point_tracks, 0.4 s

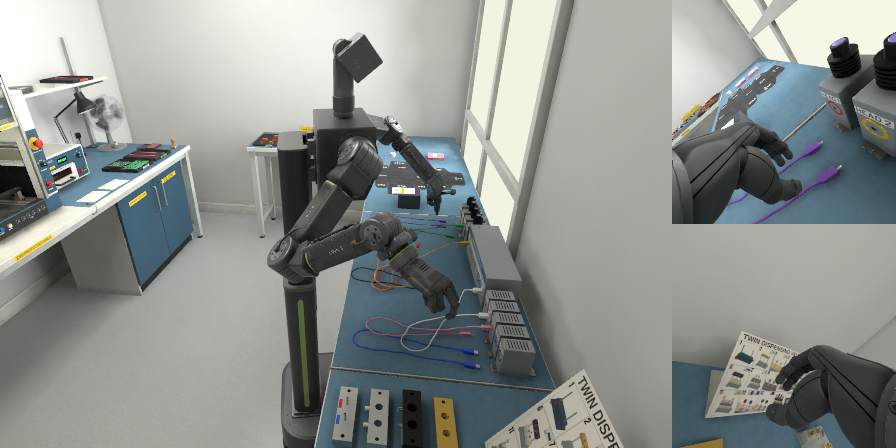R 213 174 819, 28 91 32, 66 6 -75, 25, tips 12 20 105, 20 58 105, 5 58 105, -8 33 55, -18 32 50. L 462 -60 1864, 9 89 45, -21 46 -87, 25, tips 13 -21 105, 20 -59 106, 5 -59 105, -8 -33 55, -18 -32 50. Base. Camera 1698, -1 -89 -46
0: (428.7, 256.9, 0.781)
1: (431.4, 307.1, 0.836)
2: (450.6, 312.0, 0.802)
3: (0.012, 0.020, 0.105)
4: (0.020, 0.058, 0.105)
5: (0.005, 0.058, 0.105)
6: (-0.008, 0.033, 0.055)
7: (-0.018, 0.032, 0.050)
10: (436.5, 185.6, 1.810)
11: (436.0, 212.1, 1.844)
12: (435.9, 207.9, 1.883)
13: (0.013, -0.021, 0.105)
14: (0.020, -0.059, 0.106)
15: (0.005, -0.059, 0.105)
16: (-0.008, -0.033, 0.055)
17: (-0.018, -0.032, 0.050)
base: (0.000, 0.000, 0.000)

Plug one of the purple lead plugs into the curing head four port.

0: (428.4, 256.8, 0.782)
1: (431.3, 307.0, 0.836)
2: (450.4, 311.8, 0.802)
3: (0.013, 0.020, 0.105)
4: (0.020, 0.059, 0.106)
7: (-0.018, 0.033, 0.050)
10: (439.1, 191.2, 1.817)
11: (438.7, 217.5, 1.851)
12: (438.9, 213.1, 1.890)
